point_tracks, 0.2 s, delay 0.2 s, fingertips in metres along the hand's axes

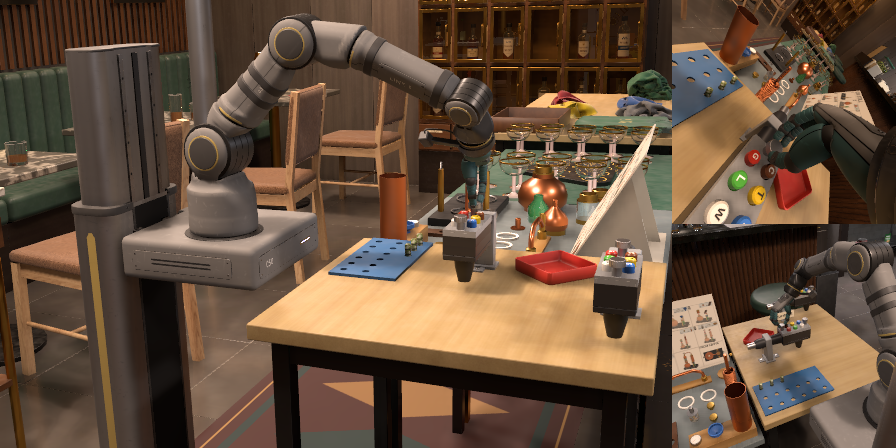R 252 -44 1514, 3 97 26, 38 -25 89, 15, tips 12 25 104, 20 53 105, 6 52 105. Base. Camera 488, -3 -97 -25
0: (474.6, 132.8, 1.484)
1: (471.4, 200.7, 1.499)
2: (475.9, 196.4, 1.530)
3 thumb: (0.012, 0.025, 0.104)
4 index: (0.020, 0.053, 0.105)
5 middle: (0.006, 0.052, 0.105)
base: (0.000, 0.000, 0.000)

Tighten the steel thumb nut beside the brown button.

0: (474.0, 133.5, 1.484)
1: (467.7, 199.6, 1.512)
2: (478.1, 198.7, 1.517)
3 thumb: (0.014, 0.035, 0.102)
4 index: (0.019, 0.049, 0.105)
5 middle: (0.005, 0.049, 0.104)
